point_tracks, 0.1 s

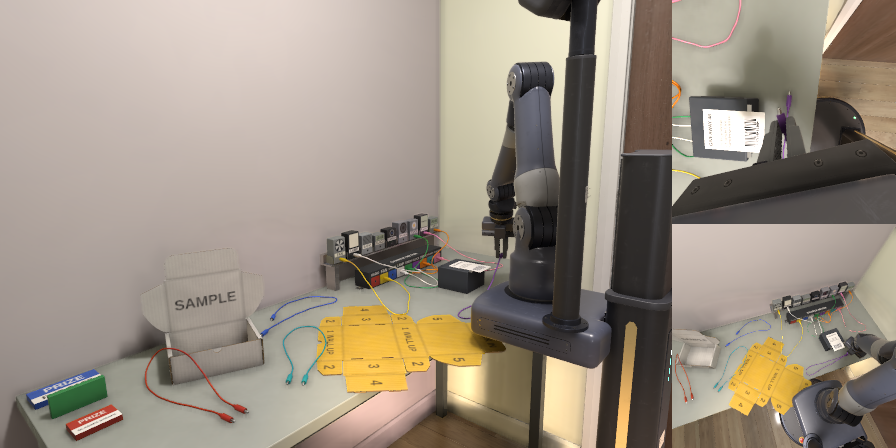R 527 95 1526, 14 90 42, 91 4 -41, 10. Base. Camera 549, -4 -98 -20
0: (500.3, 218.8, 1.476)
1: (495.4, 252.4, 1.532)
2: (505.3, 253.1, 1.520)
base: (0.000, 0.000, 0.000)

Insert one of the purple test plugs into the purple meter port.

0: (490.6, 215.1, 1.482)
1: (485.7, 248.5, 1.538)
2: (492.2, 248.7, 1.533)
